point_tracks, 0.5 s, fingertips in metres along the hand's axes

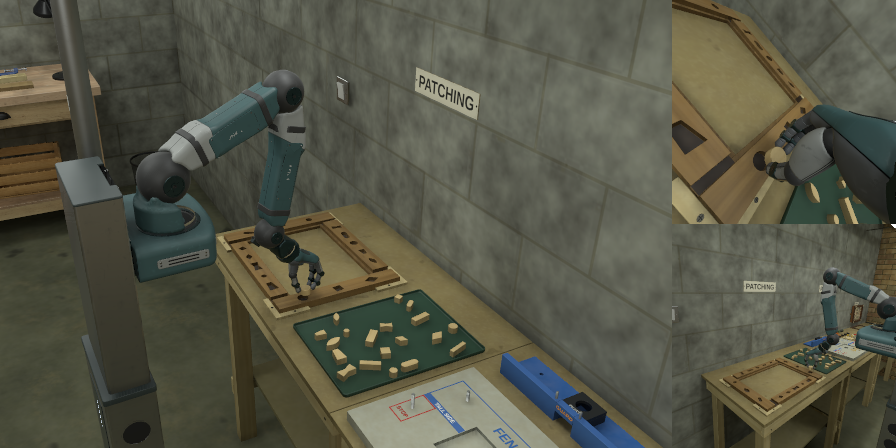R -85 169 1884, 1 89 46, 80 -28 54, 24, tips 16 25 124, 22 65 125, 4 65 125. Base. Camera 1073, 0 -89 -46
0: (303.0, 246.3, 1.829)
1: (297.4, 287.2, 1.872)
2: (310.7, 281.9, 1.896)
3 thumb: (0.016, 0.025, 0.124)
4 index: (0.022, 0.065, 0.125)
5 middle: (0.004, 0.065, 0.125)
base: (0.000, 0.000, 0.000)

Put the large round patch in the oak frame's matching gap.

0: (302.1, 248.5, 1.834)
1: (298.4, 288.3, 1.880)
2: (307.1, 284.8, 1.897)
3 thumb: (0.016, 0.031, 0.123)
4 index: (0.021, 0.062, 0.125)
5 middle: (0.004, 0.063, 0.125)
base: (0.000, 0.000, 0.001)
